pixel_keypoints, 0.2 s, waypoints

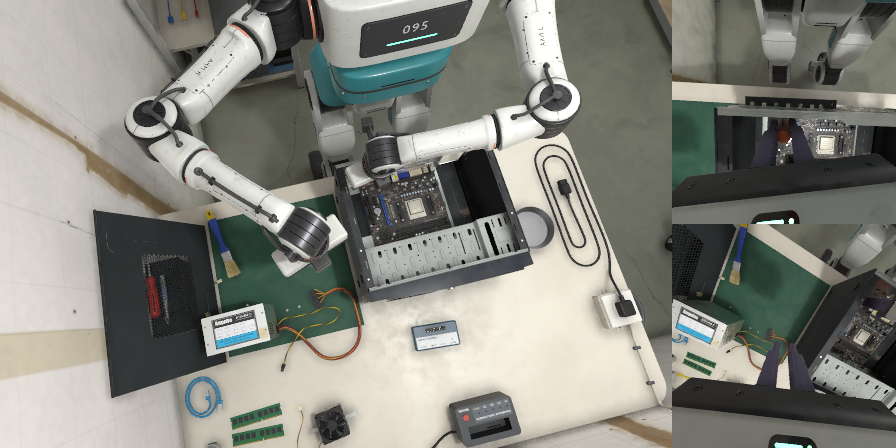R -43 71 824, 1 23 97, 83 -55 12, 16. L 84 -115 1005, -3 7 100, 91 -42 5, 20. Base. Camera 1802, -1 -22 -97

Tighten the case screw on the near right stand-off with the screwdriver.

R475535501 L537418502535430501527434502 B500500500
